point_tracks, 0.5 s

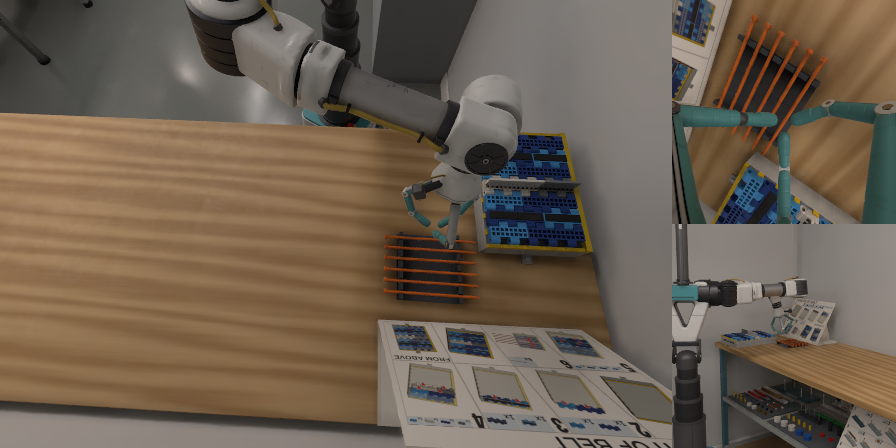R 202 22 652, -2 60 80, 7 -80 60, 19, tips 0 -15 167, 14 8 167, -14 8 168. Base. Camera 682, 0 -34 -94
0: (448.0, 195.6, 0.555)
1: (431.2, 241.2, 0.640)
2: (429.1, 226.1, 0.663)
3: (0.000, -0.015, 0.167)
4: (0.014, 0.008, 0.167)
5: (-0.014, 0.008, 0.168)
base: (0.000, 0.000, 0.000)

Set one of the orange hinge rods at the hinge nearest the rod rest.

0: (445.4, 198.6, 0.565)
1: (429.5, 243.5, 0.648)
2: (427.4, 228.3, 0.672)
3: (0.000, -0.016, 0.167)
